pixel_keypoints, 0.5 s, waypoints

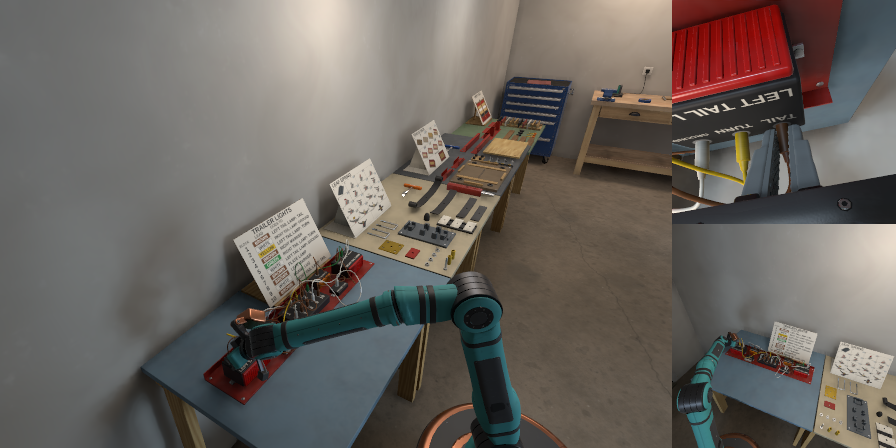R -325 411 1215, -61 41 68, -53 42 -73, 10. Base. Camera 1859, -1 -87 -49

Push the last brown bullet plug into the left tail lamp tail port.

R413684500400690503391703497 B500500500
